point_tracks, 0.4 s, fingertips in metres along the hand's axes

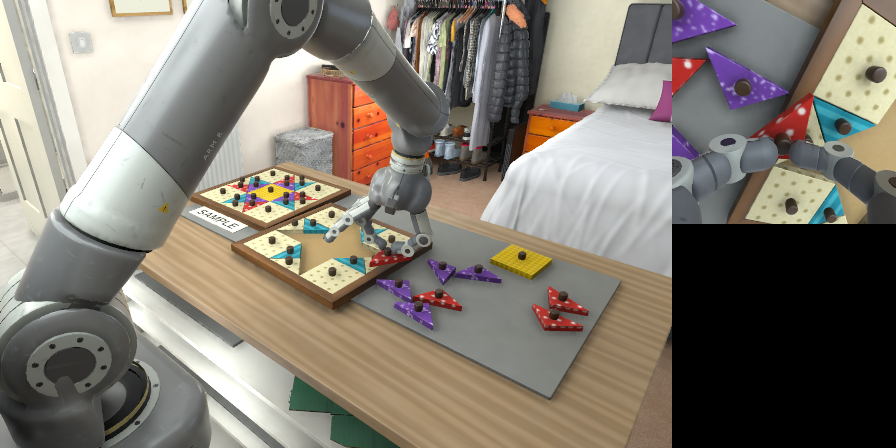R 103 49 933, -13 86 49, -92 -28 26, 8, tips 0 -17 158, 30 114 165, 0 14 160, -30 114 165. Base. Camera 533, -1 -90 -44
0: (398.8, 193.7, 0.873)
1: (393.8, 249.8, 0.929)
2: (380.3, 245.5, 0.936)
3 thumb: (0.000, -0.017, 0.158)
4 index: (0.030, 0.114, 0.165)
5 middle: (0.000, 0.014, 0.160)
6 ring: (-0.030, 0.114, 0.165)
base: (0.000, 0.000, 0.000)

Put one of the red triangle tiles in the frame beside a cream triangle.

0: (342.7, 188.5, 0.899)
1: (338.3, 243.6, 0.952)
2: (328.5, 242.2, 0.951)
3 thumb: (0.000, -0.016, 0.157)
5 middle: (0.000, 0.011, 0.159)
